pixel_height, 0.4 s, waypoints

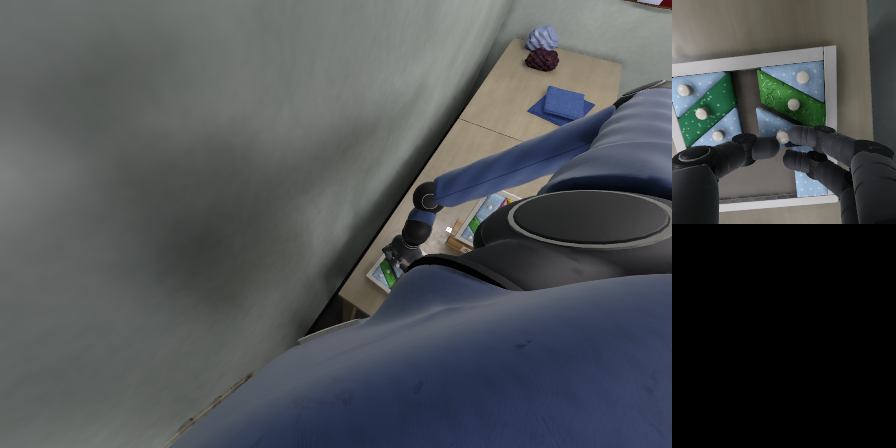R 234 885 371, 0 100 0, -65 0 76, 6, tips 0 -16 158, 15 14 160, -15 10 160. Base. Head -30 58. Camera 929, 0 85 53, 100 0 0

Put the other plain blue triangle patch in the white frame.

R398264040500500500497t500502499i500498499m500500500
